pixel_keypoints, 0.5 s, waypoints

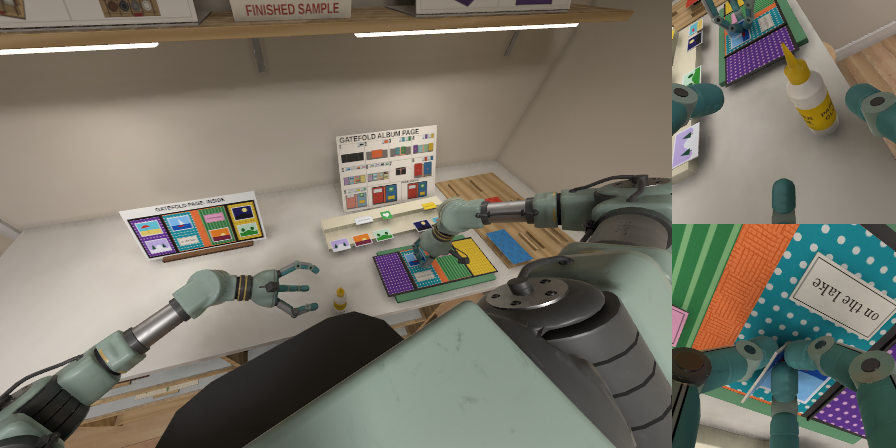R 294 122 761, -6 62 78, -97 14 -19, 5, tips 0 -13 146, 8 5 144, -8 5 144. L -69 172 601, 91 12 40, 21 69 -69, 86, tips 0 51 146, 44 -25 147, -45 -26 147. Base. Head -29 49. Camera 685, 0 -66 -75

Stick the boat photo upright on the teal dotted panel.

R593516519586551501583553505t500502499i500500499m500500500 L427594500476624495471567504t500500500i500500500m500500500 B500500500
